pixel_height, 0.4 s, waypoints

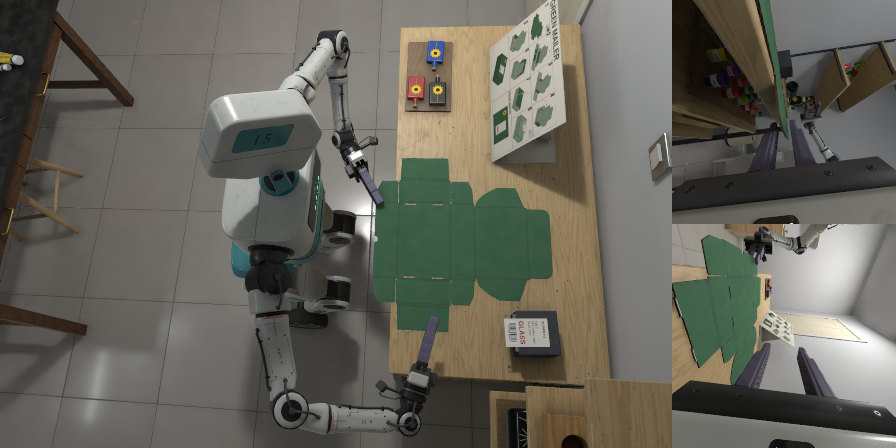R 90 1449 199, 31 -1 95, 3 -100 -2, 50. L -46 1605 601, 44 0 -90, 0 -100 1, 22. Base. Camera 1606, -11 94 31, 99 11 0

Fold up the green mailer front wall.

R432322158 L381207001500500501478 B500500500
